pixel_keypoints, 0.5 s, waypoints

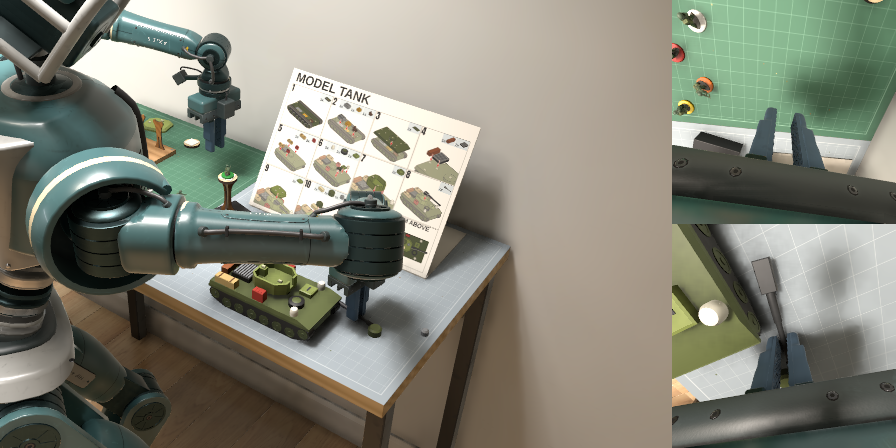R 35 152 1349, -5 83 55, 67 -37 64, 9. L -261 -174 1657, -8 83 55, 62 -39 68, 18. Base. Camera 888, 7 -83 -56

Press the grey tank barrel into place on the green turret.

R531538509520626507532613510 L378302500
